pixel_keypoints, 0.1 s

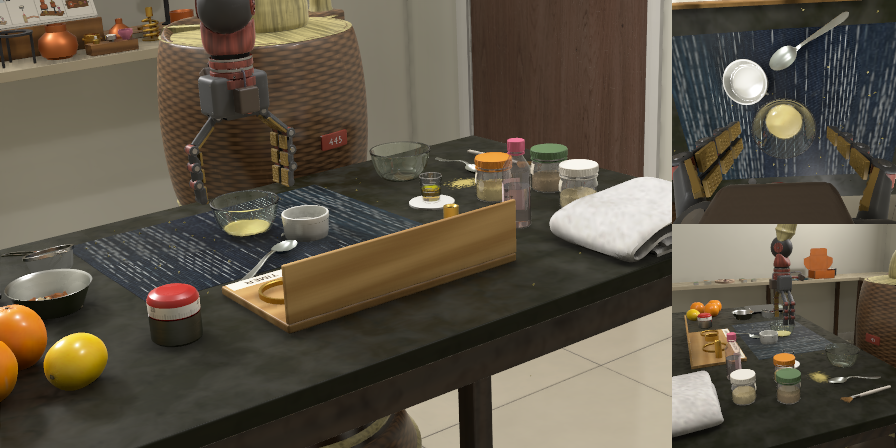R -138 -48 1675, 7 95 31, -83 23 -51, 127. Camera 540, -6 -95 -32

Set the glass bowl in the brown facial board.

R401344503449446502365477502
